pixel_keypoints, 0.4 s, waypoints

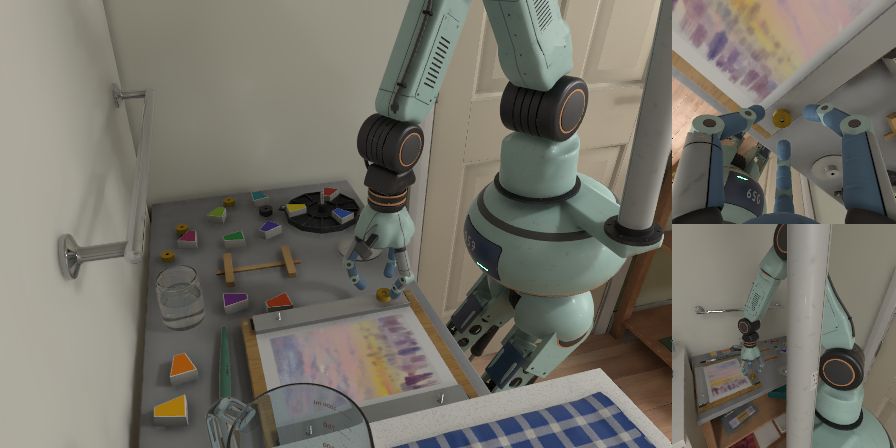R 78 97 875, -1 86 51, -56 -43 71, 50, tips 0 -33 146, 29 16 147, -29 16 147. Base. Camera 1425, 0 -86 -51

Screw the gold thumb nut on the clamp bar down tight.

R550496507559592523534579491t500511497i486493496m514493496 B500500500
